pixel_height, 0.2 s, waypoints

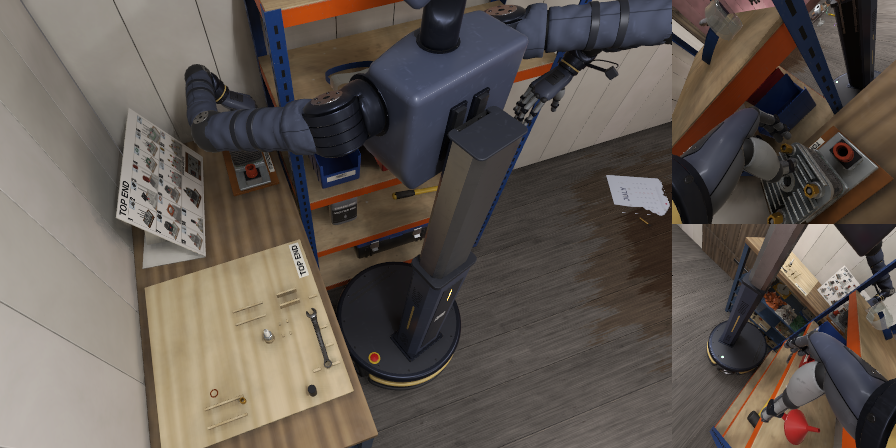R 569 893 964, 0 100 0, -88 0 -47, 96, tips 15 -12 123, 21 106 124, 4 106 125, -13 107 122, -28 104 102. L -311 949 997, -1 100 -1, -99 -1 -14, 31, tips 14 -24 124, 24 -69 125, 6 -73 125, -10 -41 61, -22 -40 56. Base. Camera 1135, -3 83 55, 100 4 0

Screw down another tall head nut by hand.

R538114241500499500500t500500500i500500500m500500500r500500500 L248127188501407499498t500501500i500499500m500504500r500501505l501501504 B500500500
